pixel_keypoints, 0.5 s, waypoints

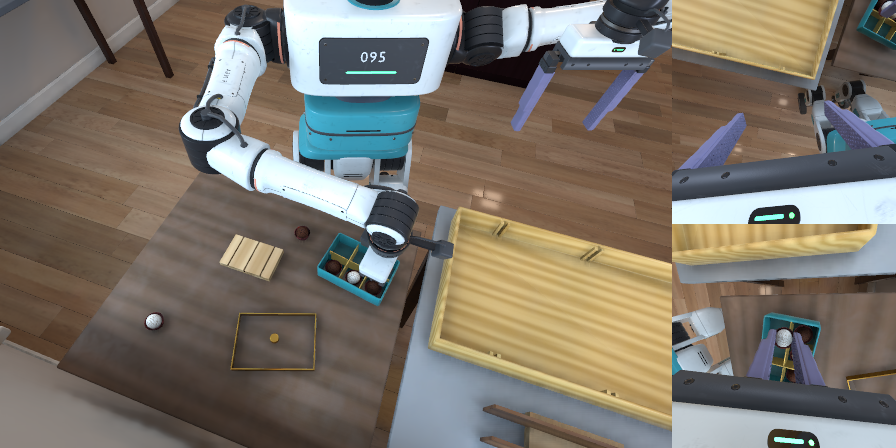R 100 87 725, 9 37 92, -47 83 -29, 26. L 404 -189 645, -3 55 84, -100 2 -4, 128. Base. Camera 735, 2 -55 -84

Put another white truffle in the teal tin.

R552527530554538525545563530 L758255500
